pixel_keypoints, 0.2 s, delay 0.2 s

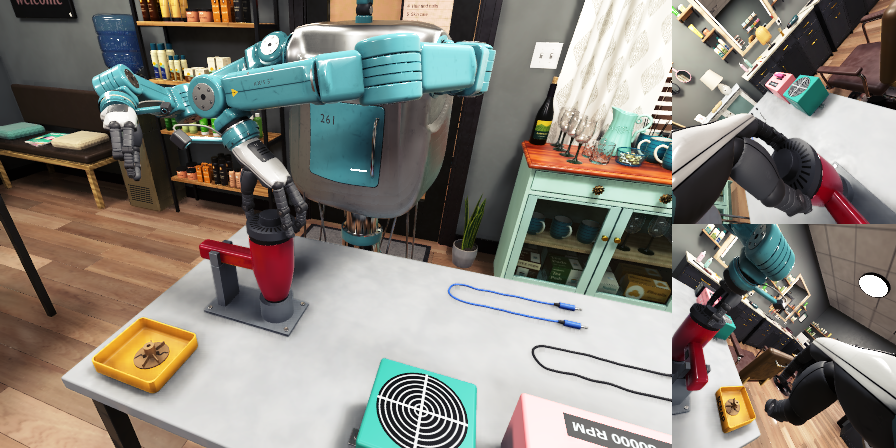R -375 -96 669, 15 99 6, 33 1 -94, 18, tips 15 23 124, 15 70 125, 7 43 74. L -114 -6 630, -2 87 49, -87 -25 42, 79, tips 13 -1 125, 24 -95 127, 6 -94 125. Base. Camera 518, 1 -88 -48

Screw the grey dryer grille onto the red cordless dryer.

R286324500300424504296419496t500500500i501500500m500500500 L428399504415489497454506510t502473499i500506501m500514499 B500500500
